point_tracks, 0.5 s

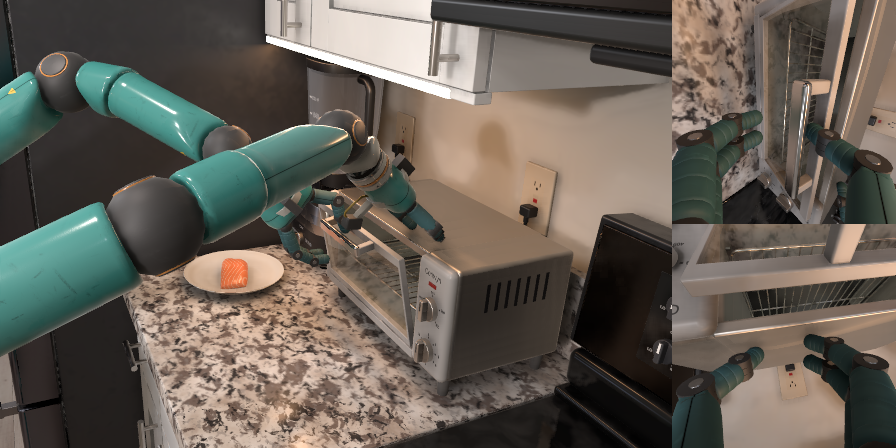R 136 2 990, 56 48 67, -49 -46 74, 40, tips 0 -29 145, 12 28 146, -12 27 146. L -8 26 1054, 62 56 55, 65 -76 3, 42, tips 0 30 145, 12 -29 146, -12 -29 146. Camera 587, 4 -93 -36
0: (383.9, 183.3, 0.909)
1: (436.0, 233.3, 0.968)
2: (412.8, 215.5, 1.012)
3: (0.000, -0.029, 0.145)
4: (0.012, 0.028, 0.146)
5: (-0.012, 0.027, 0.146)
10: (280.7, 196.4, 0.988)
11: (342.5, 224.6, 1.055)
12: (317.6, 253.6, 1.053)
13: (0.000, 0.030, 0.145)
14: (0.012, -0.029, 0.146)
15: (-0.012, -0.029, 0.146)

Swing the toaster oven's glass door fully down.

0: (386.2, 192.5, 0.916)
1: (437.8, 243.6, 0.973)
2: (413.2, 224.4, 1.020)
3: (0.000, -0.033, 0.147)
4: (0.012, 0.028, 0.147)
5: (-0.012, 0.028, 0.146)
10: (248.0, 220.9, 0.978)
11: (315.4, 242.3, 1.044)
12: (291.0, 274.1, 1.045)
13: (0.000, 0.032, 0.146)
14: (0.012, -0.030, 0.146)
15: (-0.012, -0.030, 0.146)
